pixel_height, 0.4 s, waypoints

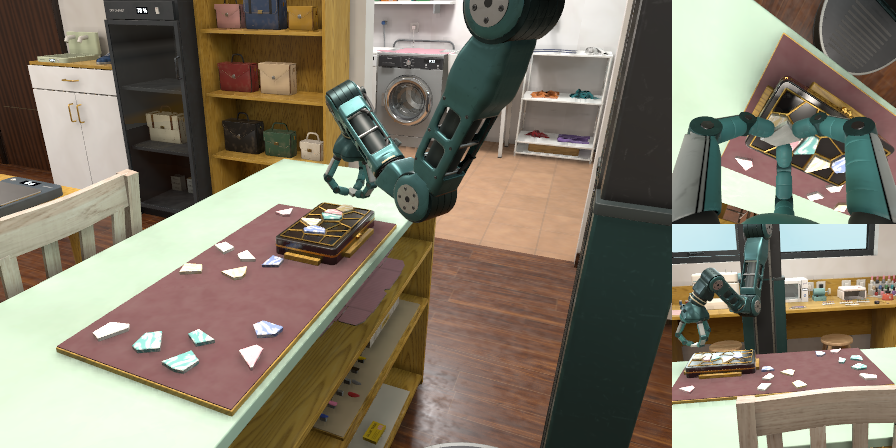R 40 414 1128, -3 100 4, -39 3 -92, 22, tips 0 -21 136, 17 10 136, -16 9 136. Base. Camera 506, 0 40 92, 100 0 0

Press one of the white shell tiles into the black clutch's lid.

R361202073497456496485t500502499i498498498m503497498 B500500500
